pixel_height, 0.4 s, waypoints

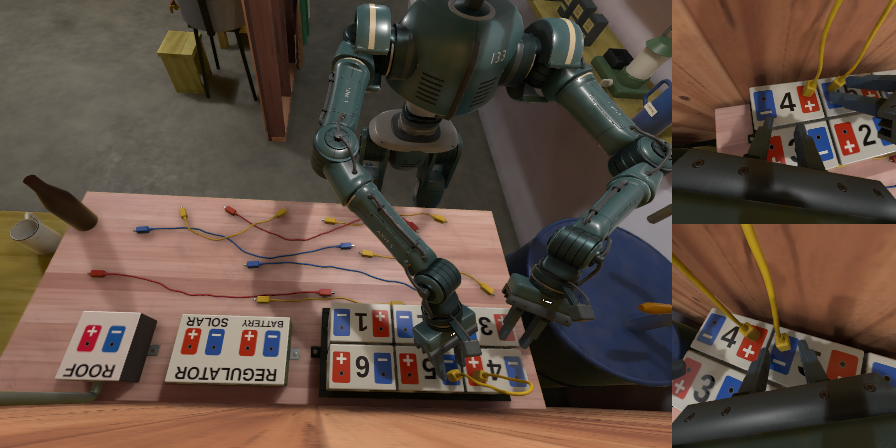R 264 642 52, 31 76 -57, -88 -1 -48, 39. L 392 613 103, -22 79 -58, -92 3 39, 30. Base. Camera 836, 5 87 49, 100 -6 0

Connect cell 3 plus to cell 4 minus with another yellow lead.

R436336216503492506501 L518320218506524471500 B500500500
